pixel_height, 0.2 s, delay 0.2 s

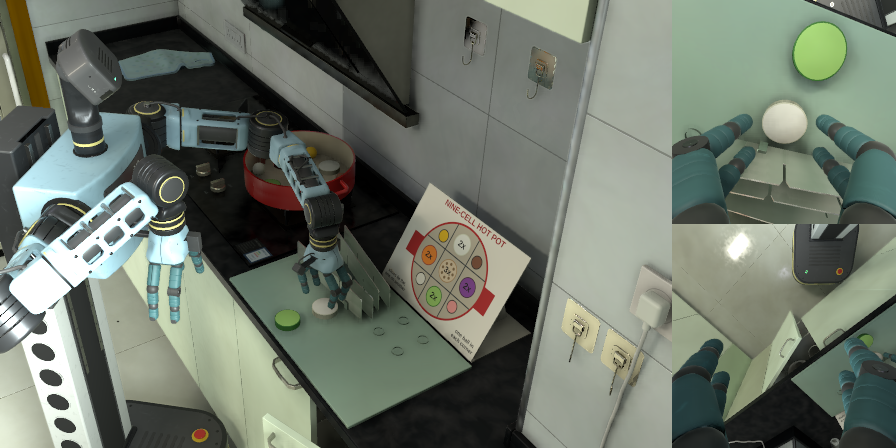R -276 875 1045, 0 100 0, 18 0 98, 112, tips 19 -66 131, 19 66 131, -19 66 131, -19 -66 131. L -29 1145 1357, 0 100 0, -75 0 66, 59, tips 19 38 131, 19 -38 131, -19 -38 131, -19 38 131. Base. Camera 1213, 0 58 82, 100 0 0

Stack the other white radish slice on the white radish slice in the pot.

R176288338t500500500i500500500m500500500r500500500 L323296051500503499501t500500500i500500500m500500500r500500500 B500500500
